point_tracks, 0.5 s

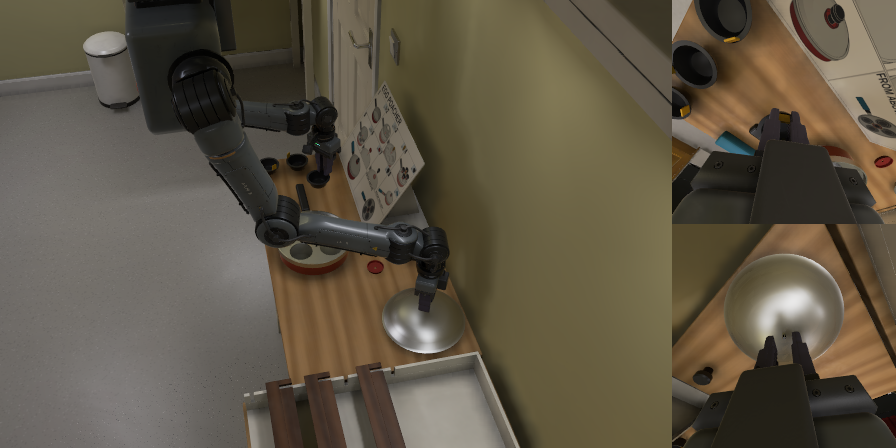R 228 198 1727, 1 71 70, -31 67 -67, 24. L -34 -169 2080, 2 72 70, 75 46 -48, 15. Base. Camera 1428, -1 -72 -70
0: (428.8, 269.6, 1.642)
1: (426.8, 294.6, 1.741)
2: (422.9, 307.6, 1.712)
10: (322.6, 135.9, 1.997)
11: (328.0, 170.0, 2.072)
12: (319.4, 165.1, 2.089)
base: (0.000, 0.000, 0.000)

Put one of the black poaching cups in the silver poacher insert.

0: (428.8, 269.6, 1.642)
1: (426.8, 294.6, 1.742)
2: (422.9, 307.5, 1.712)
10: (316.6, 141.0, 1.888)
11: (322.0, 176.4, 1.965)
12: (313.7, 172.1, 1.979)
